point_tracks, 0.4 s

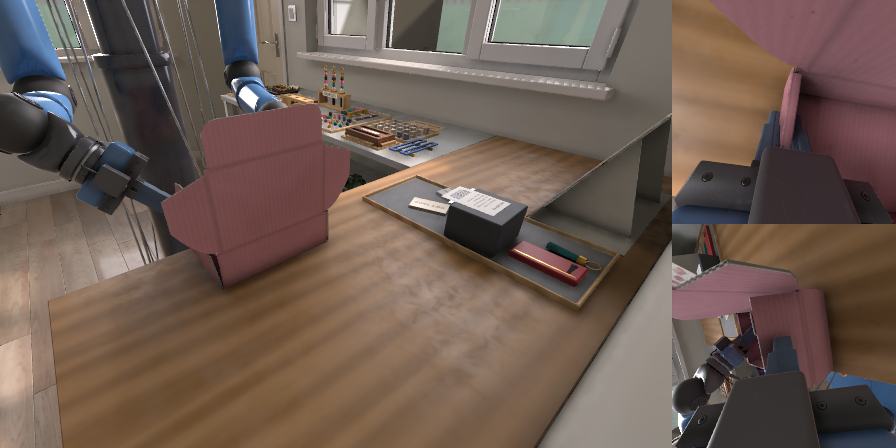R -258 -23 537, 73 48 48, -55 84 -1, 0. L -53 -10 713, 33 94 10, -77 33 -54, 13. Base. Camera 1158, 0 -85 -53
0: (97.3, 167.6, 0.479)
1: (180.1, 204.0, 0.538)
2: (173.3, 214.3, 0.537)
10: (291.5, 165.6, 0.701)
11: (304.4, 221.1, 0.704)
12: (316.8, 216.1, 0.722)
base: (0.000, 0.000, 0.000)

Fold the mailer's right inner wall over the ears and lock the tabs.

0: (131.7, 161.1, 0.504)
1: (210.0, 198.6, 0.560)
2: (178.7, 229.6, 0.548)
10: (291.6, 166.3, 0.702)
11: (306.8, 220.8, 0.708)
12: (314.3, 217.8, 0.719)
